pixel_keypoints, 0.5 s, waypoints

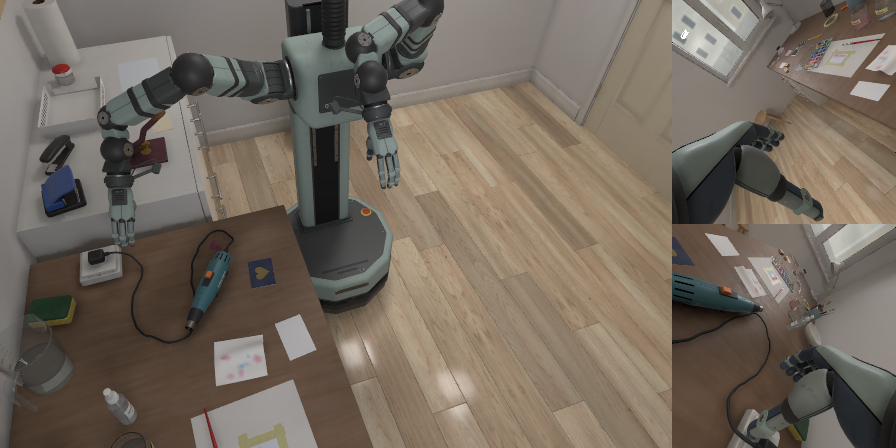R -507 19 1175, -14 73 67, 22 69 -69, 71, tips 12 -7 104, 18 76 106, 3 77 105, -11 77 102. L 94 -122 1082, 0 67 74, -32 -71 63, 81, tips 13 10 103, 18 -89 104, 3 -89 105, -11 -90 102. Camera 1025, 0 -67 -74

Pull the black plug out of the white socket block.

R250473515258511505258539524t500509500i500497500m500495500r500498500 L544354500532399500548440500
